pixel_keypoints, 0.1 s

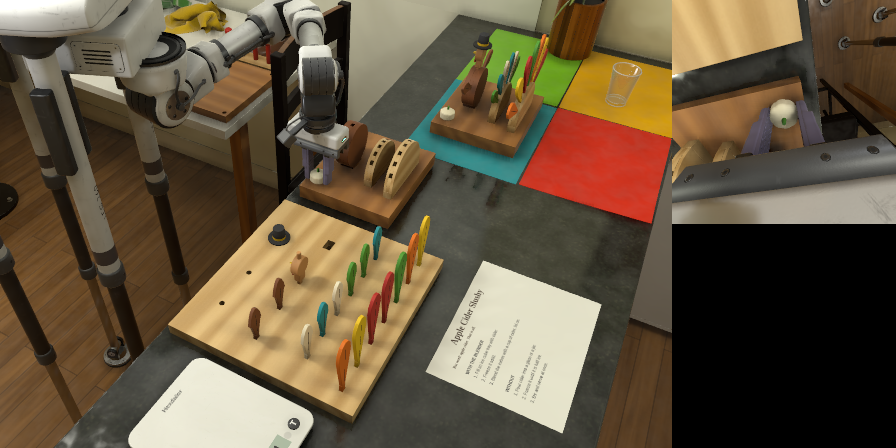R -36 -100 1270, -2 73 68, -88 -34 34, 32. Base. Camera 844, 2 -73 -68

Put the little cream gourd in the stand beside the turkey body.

R481351500497433498467417502 B500500500
